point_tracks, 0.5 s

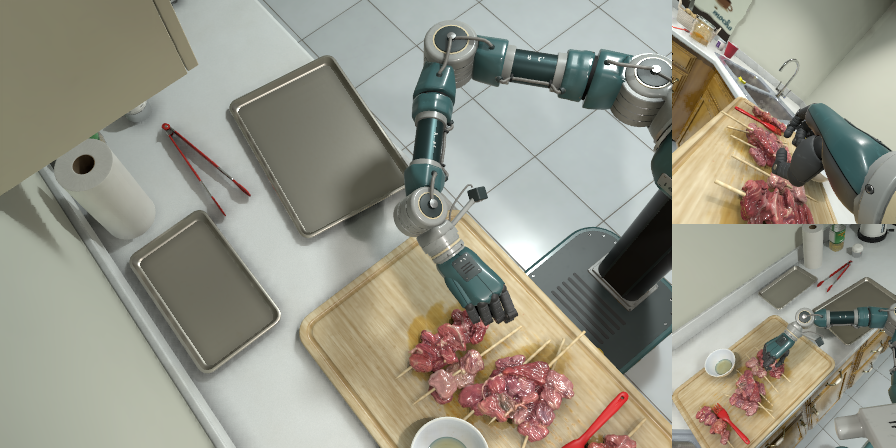R 274 154 1122, 39 72 57, 45 39 -80, 9, tips 18 30 107, 18 64 108, 6 43 74, -10 40 66, -22 39 60. Camera 1248, -9 -40 -91
0: (477.0, 265.0, 1.054)
1: (490.3, 309.2, 1.134)
2: (501.3, 317.7, 1.111)
3: (0.018, 0.030, 0.107)
4: (0.018, 0.064, 0.108)
5: (0.006, 0.043, 0.074)
6: (-0.010, 0.040, 0.066)
7: (-0.022, 0.039, 0.060)

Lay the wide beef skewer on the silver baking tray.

0: (468.3, 264.6, 1.135)
1: (481.3, 305.8, 1.215)
2: (491.4, 313.7, 1.192)
7: (-0.021, 0.039, 0.060)
